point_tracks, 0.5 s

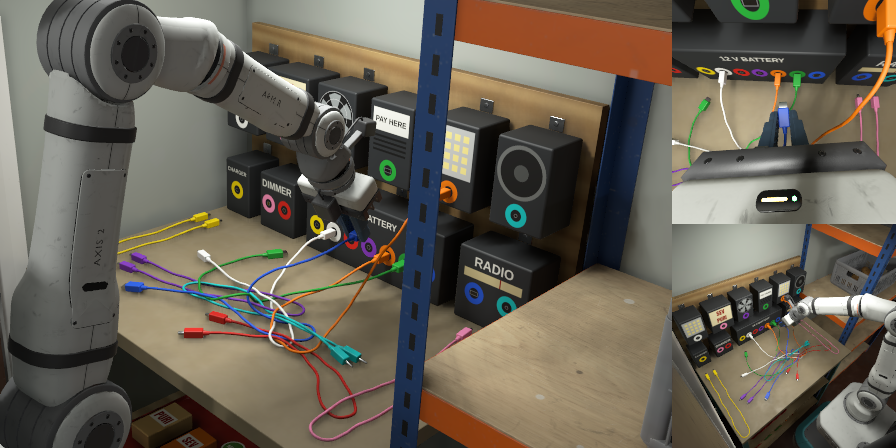R 32 10 1319, 28 61 74, 80 27 -53, 15. Camera 667, 4 -92 -40
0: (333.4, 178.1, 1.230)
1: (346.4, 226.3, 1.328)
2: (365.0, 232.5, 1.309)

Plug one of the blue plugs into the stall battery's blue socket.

0: (368.9, 198.3, 1.240)
1: (388.0, 246.9, 1.331)
2: (398.0, 251.0, 1.318)
